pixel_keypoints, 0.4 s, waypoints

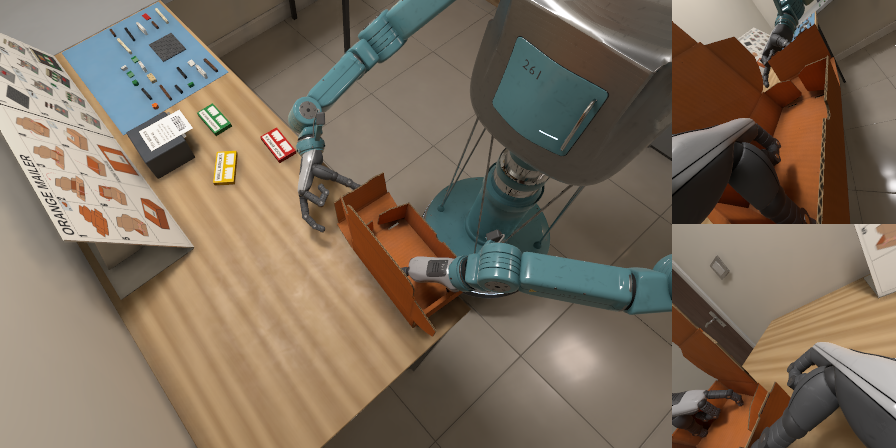R 4 -38 927, 74 67 -4, -67 74 -6, 72, tips 12 -13 123, 21 42 63, 4 107 126. L 183 125 909, 2 44 90, 97 21 -13, 73, tips 14 15 121, 21 -42 63, 5 -105 124. Base. Camera 892, -6 -44 -89

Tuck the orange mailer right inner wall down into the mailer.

R468399470519443470489482480t503500500i500500500 L593561519604597516565583517t500498501i500500500m499498501 B500500500
